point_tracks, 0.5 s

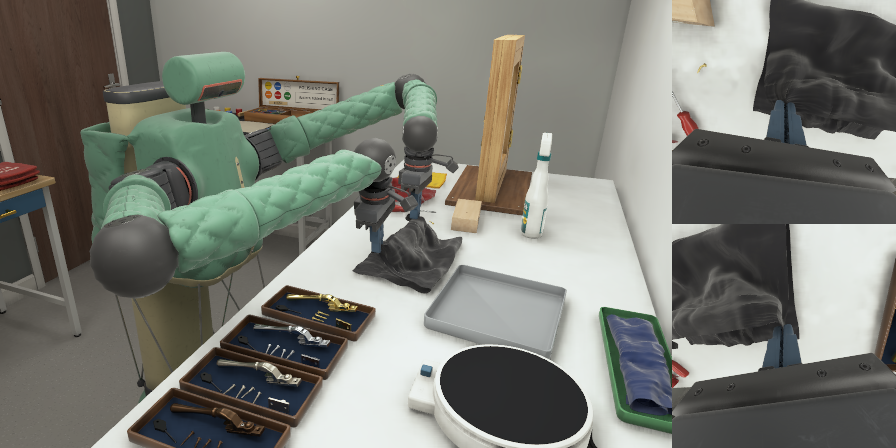R 92 48 1120, 7 85 52, -44 50 -75, 2. L 206 -28 1306, 0 92 39, -45 35 -82, 3. Base. Camera 558, 0 -92 -39
0: (374.5, 197.4, 1.057)
1: (378.1, 242.0, 1.128)
2: (374.4, 247.1, 1.112)
10: (416.8, 167.8, 1.259)
11: (412.6, 213.7, 1.296)
12: (415.4, 210.9, 1.315)
base: (0.000, 0.000, 0.000)

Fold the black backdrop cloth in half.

0: (358.8, 211.5, 1.086)
1: (363.0, 254.2, 1.156)
2: (359.4, 259.0, 1.141)
10: (403.2, 179.9, 1.287)
11: (399.2, 224.7, 1.323)
12: (402.5, 221.4, 1.344)
